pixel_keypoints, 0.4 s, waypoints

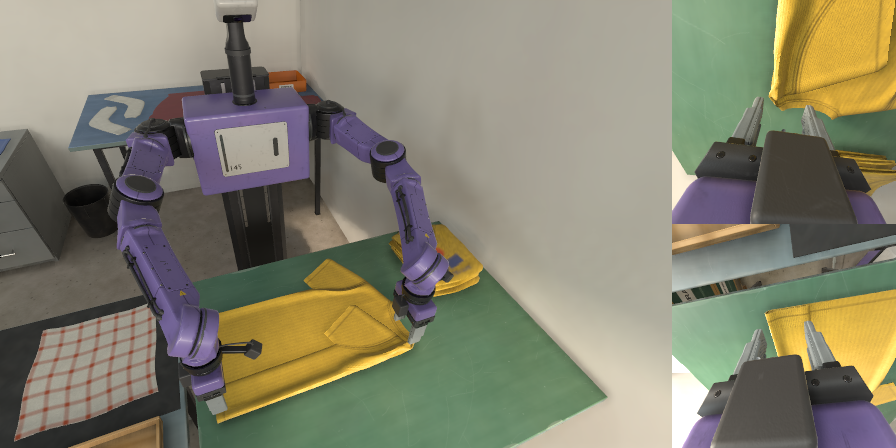R -238 335 694, -4 77 64, -37 -61 71, 56. L 169 244 825, -3 77 64, -36 -61 71, 56. Base. Camera 789, 4 -76 -64

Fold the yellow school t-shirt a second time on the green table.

R359608583373682578369639572 L548518581535555572548586577 B500500500
